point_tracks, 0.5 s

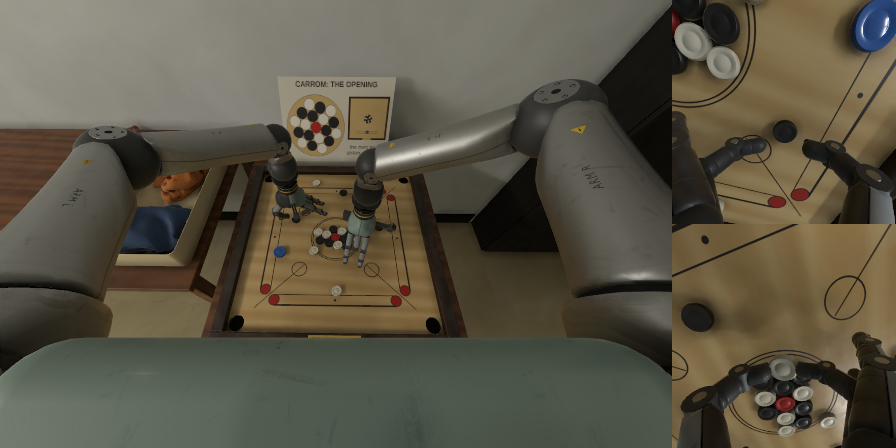R 75 55 738, -2 59 80, -28 77 -57, 24, tips 0 -22 129, 23 82 143, 0 19 130, -23 83 143. L -143 -28 794, -1 53 85, -97 21 -14, 36, tips 0 28 129, 23 -102 129, 0 -26 130, -23 -102 130. Base. Head 0 57. Camera 677, 0 -54 -84
0: (361.8, 217.3, 0.642)
1: (359.0, 234.3, 0.751)
2: (356.1, 245.1, 0.726)
3: (0.000, -0.022, 0.129)
4: (0.023, 0.082, 0.143)
5: (0.000, 0.019, 0.130)
6: (-0.023, 0.083, 0.143)
10: (288.8, 193.0, 0.692)
11: (286.6, 216.6, 0.790)
12: (302.4, 213.4, 0.797)
13: (0.000, 0.028, 0.129)
14: (0.023, -0.102, 0.129)
15: (0.000, -0.026, 0.130)
16: (-0.023, -0.102, 0.130)
base: (0.000, 0.000, 0.000)
head: (0.000, 0.995)

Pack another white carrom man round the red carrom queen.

0: (361.9, 216.9, 0.644)
1: (358.4, 235.7, 0.749)
2: (356.6, 242.8, 0.732)
3: (0.000, -0.017, 0.126)
4: (0.023, 0.078, 0.145)
5: (0.000, 0.012, 0.127)
6: (-0.023, 0.077, 0.145)
10: (288.9, 193.1, 0.691)
11: (286.6, 216.6, 0.788)
12: (302.4, 213.4, 0.796)
14: (0.023, -0.102, 0.130)
